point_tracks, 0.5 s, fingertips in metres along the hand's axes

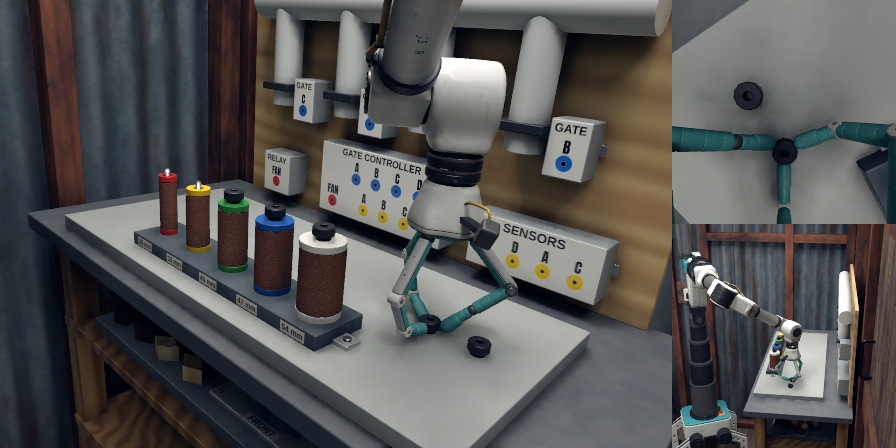R 111 144 648, -7 94 32, -97 -14 19, 23, tips 0 -16 168, 16 9 168, -16 9 168. Base. Camera 1196, 7 -94 -32
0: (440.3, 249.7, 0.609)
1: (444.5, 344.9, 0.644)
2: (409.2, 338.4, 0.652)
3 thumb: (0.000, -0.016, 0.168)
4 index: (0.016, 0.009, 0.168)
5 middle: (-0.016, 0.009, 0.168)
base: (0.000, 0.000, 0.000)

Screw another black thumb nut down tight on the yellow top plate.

0: (440.3, 248.8, 0.609)
1: (437.3, 342.8, 0.645)
2: (415.9, 339.0, 0.650)
3 thumb: (0.000, -0.011, 0.163)
4 index: (0.008, 0.005, 0.163)
5 middle: (-0.008, 0.004, 0.163)
